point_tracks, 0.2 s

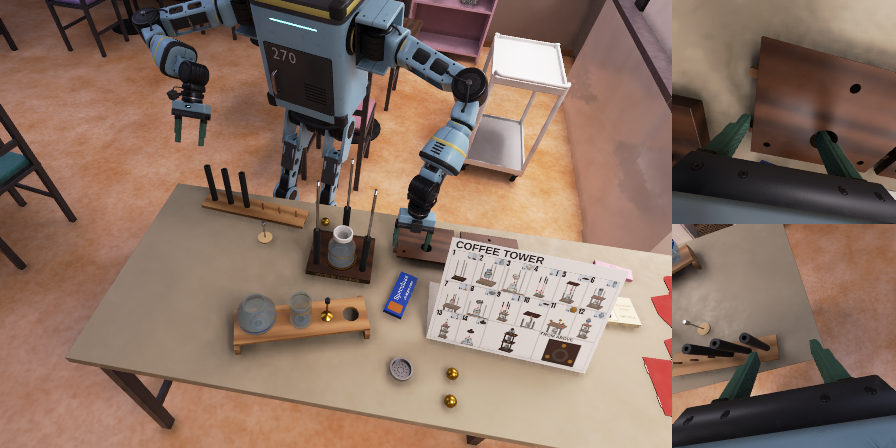R -480 -274 1262, -15 96 23, -98 -18 10, 70. L 242 65 1258, -9 81 58, 99 15 -7, 90. Base. Camera 993, 5 -67 -74
0: (191.1, 101.8, 1.235)
1: (201.5, 141.7, 1.257)
2: (175.8, 137.4, 1.266)
10: (416.8, 212.7, 1.189)
11: (425.9, 245.5, 1.255)
12: (392.4, 240.4, 1.262)
base: (0.000, 0.000, 0.000)

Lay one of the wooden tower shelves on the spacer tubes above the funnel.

0: (191.2, 101.7, 1.235)
1: (201.5, 141.7, 1.258)
2: (175.8, 137.4, 1.267)
10: (416.4, 213.5, 1.191)
11: (425.6, 246.3, 1.257)
12: (392.1, 241.2, 1.264)
